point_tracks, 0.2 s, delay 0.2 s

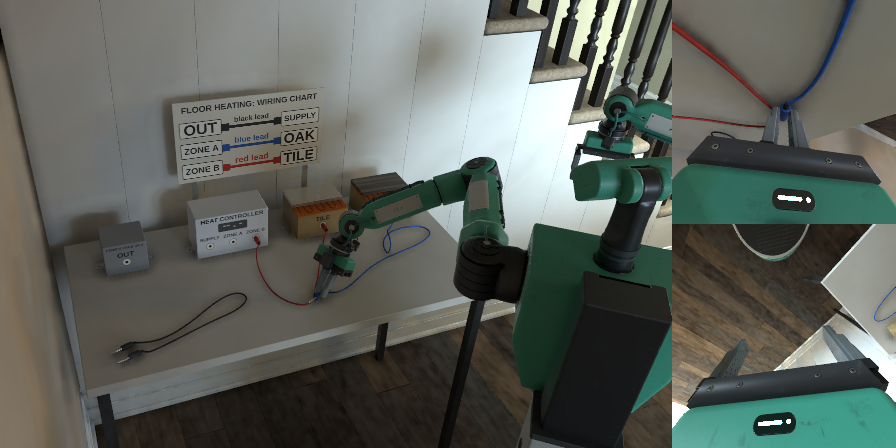R 676 -117 1733, -6 83 56, -96 -21 20, 110. L -41 188 1870, -40 90 17, 72 42 -55, 13. Base. Camera 1226, 6 -83 -56
0: (609.2, 136.1, 1.666)
1: (621.9, 182.6, 1.720)
2: (570.0, 173.0, 1.746)
10: (337.4, 251.9, 1.850)
11: (324.4, 293.1, 1.861)
12: (316.0, 287.3, 1.879)
base: (0.000, 0.000, 0.000)

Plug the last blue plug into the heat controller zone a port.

10: (339.0, 237.4, 1.816)
11: (321.0, 276.5, 1.837)
12: (316.9, 272.5, 1.850)
